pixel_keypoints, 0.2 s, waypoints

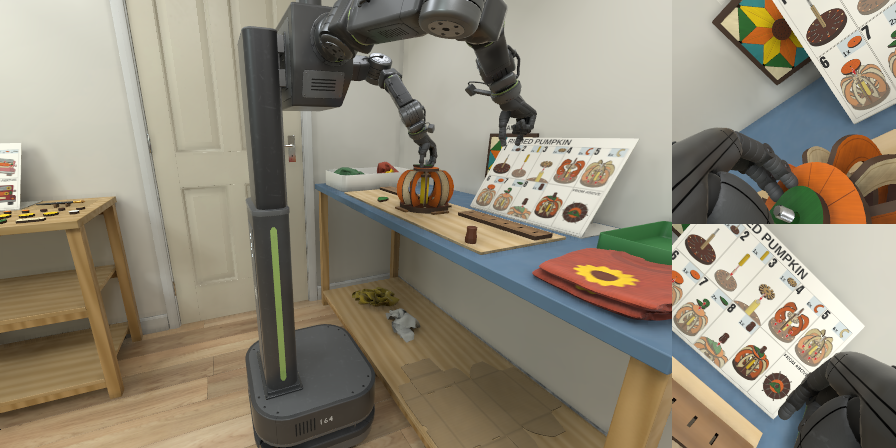R 457 -214 815, 1 96 28, 94 -11 33, 22, tips 12 15 104, 12 63 105, 5 37 62, -8 33 55, -18 33 50. L 338 -222 1159, 2 95 32, -75 22 -62, 44, tips 13 -6 105, 21 -63 106, 5 -63 106, -8 -36 47, -18 -35 43. Base. Camera 1088, -1 -96 -28

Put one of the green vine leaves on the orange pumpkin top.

R680302500668376501678376498t501500500i500500500m500500500r500500500l500500500 L591359498582412495594408501t499507500i499490500m500491500r500502502l500500501 B500500500
